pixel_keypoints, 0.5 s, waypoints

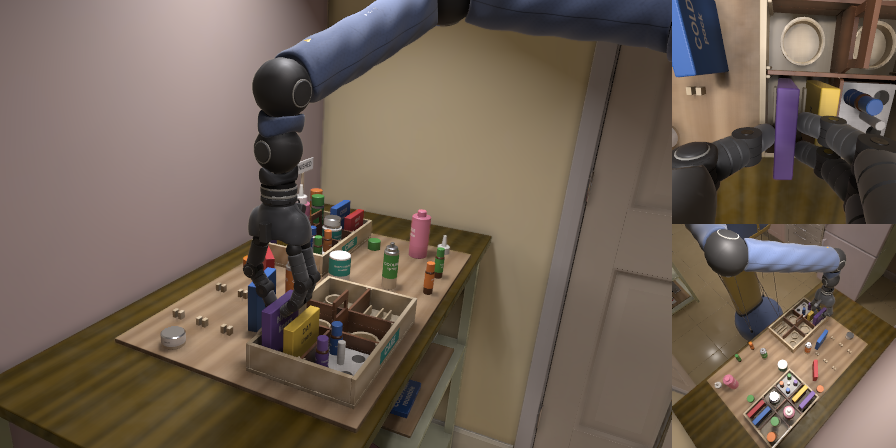R -97 131 922, -2 95 32, 90 16 -41, 17, tips 0 -19 177, 15 20 179, -15 21 178. Base. Camera 568, 5 -94 -34

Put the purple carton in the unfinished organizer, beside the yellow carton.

R451482515436573520467584509t500482500i500517500m500517500 B500500500
